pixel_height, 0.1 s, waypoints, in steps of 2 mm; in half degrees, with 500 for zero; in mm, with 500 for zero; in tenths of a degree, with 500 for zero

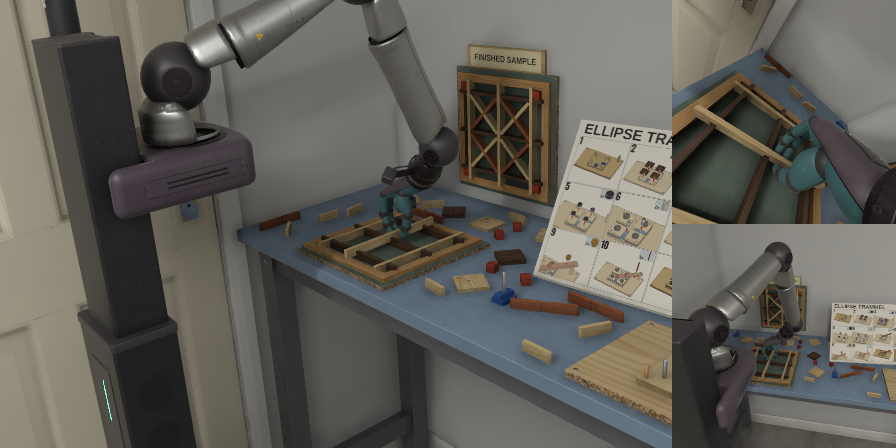R 81 593 1524, -1 100 7, -58 -6 81, 14, tips 15 32 124, 24 62 125, 6 62 125, -10 41 64, -22 40 57. Base. Camera 1508, -3 35 94, 100 8 0

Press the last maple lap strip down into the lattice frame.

R397222465499500501499t500500500i500500500m500499500r500500501l500500501 B500499500
